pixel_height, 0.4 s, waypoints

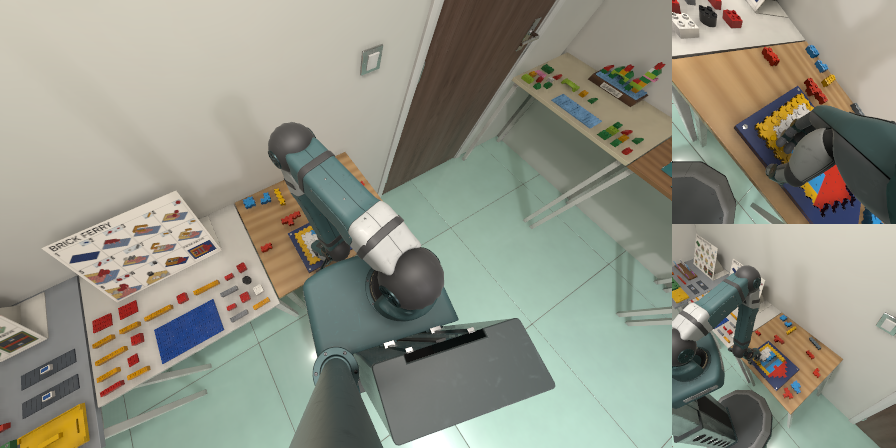R -49 948 288, 14 98 -16, -65 21 73, 29, tips 15 25 124, 21 69 125, 4 68 125. Base. Camera 994, 0 91 42, 100 0 0

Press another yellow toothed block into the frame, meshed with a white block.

R323258036500500499501t500499500i500500500m500502501 B500500500
